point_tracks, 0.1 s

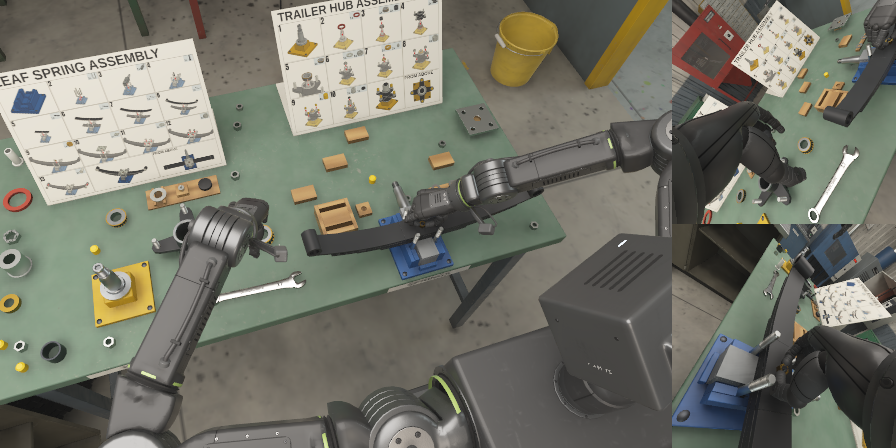R 183 2 1037, -8 42 90, -100 -5 -7, 3, tips 15 27 91, 15 49 92, 5 37 60, -8 35 53, -18 34 48. L -134 20 847, -3 48 87, -14 86 -48, 38, tips 13 -5 104, 12 -74 105, 6 -37 62, -8 -34 55, -18 -33 50. Base. Camera 988, 3 -48 -88
0: (434.9, 198.0, 0.928)
1: (425.1, 224.2, 1.037)
2: (414.5, 223.7, 1.036)
3: (0.015, 0.027, 0.091)
4: (0.015, 0.049, 0.092)
5: (0.005, 0.037, 0.060)
6: (-0.008, 0.035, 0.053)
7: (-0.018, 0.034, 0.048)
10: (250.7, 198.2, 0.742)
11: (255.6, 248.9, 0.833)
12: (262.6, 220.1, 0.861)
13: (0.013, -0.005, 0.104)
14: (0.012, -0.074, 0.105)
15: (0.006, -0.037, 0.062)
16: (-0.008, -0.034, 0.055)
17: (-0.018, -0.033, 0.050)
base: (0.000, 0.000, 0.000)

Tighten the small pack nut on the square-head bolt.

0: (435.0, 198.0, 0.928)
1: (426.1, 224.3, 1.037)
2: (413.7, 223.7, 1.035)
3: (0.016, 0.024, 0.091)
4: (0.015, 0.054, 0.092)
5: (0.005, 0.037, 0.059)
6: (-0.009, 0.035, 0.053)
7: (-0.017, 0.034, 0.047)
10: (250.8, 198.2, 0.742)
11: (255.6, 248.8, 0.833)
12: (262.6, 220.2, 0.861)
13: (0.013, -0.004, 0.104)
14: (0.013, -0.075, 0.105)
15: (0.006, -0.036, 0.061)
16: (-0.008, -0.034, 0.054)
